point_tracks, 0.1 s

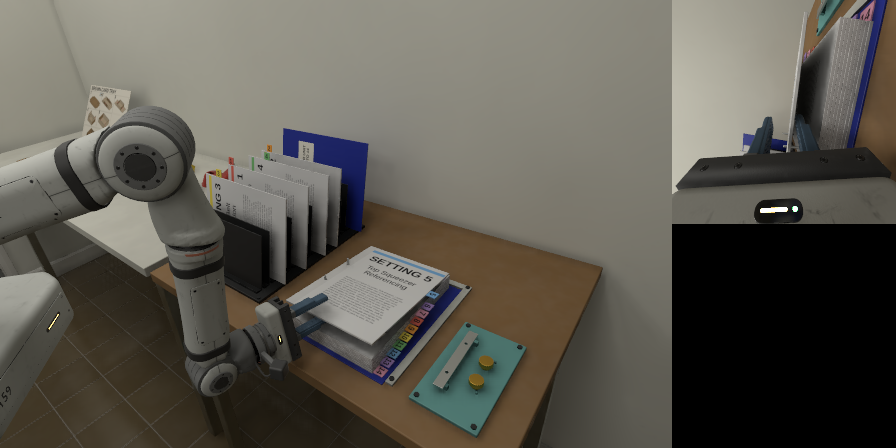R -26 161 810, 80 -34 49, 19 92 33, 31. Base. Camera 609, -8 -87 -49
0: (266.2, 337.2, 0.751)
1: (318.8, 295.9, 0.802)
2: (324.1, 318.7, 0.819)
base: (0.000, 0.000, 0.000)

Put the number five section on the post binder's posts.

0: (266.1, 337.0, 0.751)
1: (317.8, 292.1, 0.799)
2: (324.8, 321.8, 0.821)
